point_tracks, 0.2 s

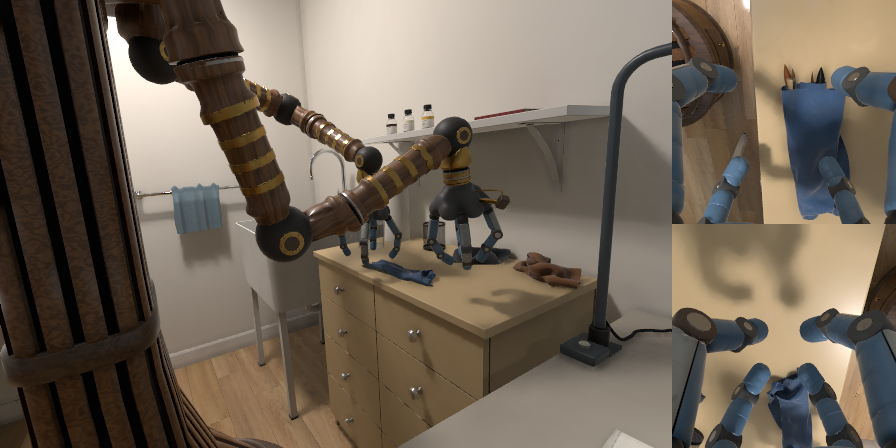R 306 77 804, 20 94 26, -95 12 29, 48, tips 0 -34 178, 34 0 179, 0 34 178, -34 0 179. L 106 87 1062, 3 97 22, 26 -22 94, 120, tips 0 70 179, 69 0 179, 0 -69 179, -69 0 179. Base. Camera 494, -7 -98 -18
0: (458.8, 207.2, 0.773)
1: (479.3, 254.3, 0.794)
2: (448.8, 256.8, 0.814)
3: (0.000, -0.034, 0.178)
4: (0.034, 0.000, 0.179)
5: (0.000, 0.034, 0.178)
6: (-0.034, 0.000, 0.179)
10: (368.2, 213.3, 1.035)
11: (372.2, 244.5, 1.127)
12: (364.6, 257.8, 0.996)
13: (0.000, 0.070, 0.179)
14: (0.069, 0.000, 0.179)
15: (0.000, -0.069, 0.179)
16: (-0.069, 0.000, 0.179)
base: (0.000, 0.000, 0.000)

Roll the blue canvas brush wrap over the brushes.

0: (462.6, 207.1, 0.757)
1: (484.4, 254.7, 0.778)
2: (453.2, 257.7, 0.798)
5: (0.000, 0.035, 0.179)
6: (-0.034, 0.001, 0.179)
10: (368.1, 215.1, 1.028)
11: (371.6, 246.3, 1.120)
12: (364.0, 260.1, 0.989)
16: (-0.070, 0.000, 0.179)
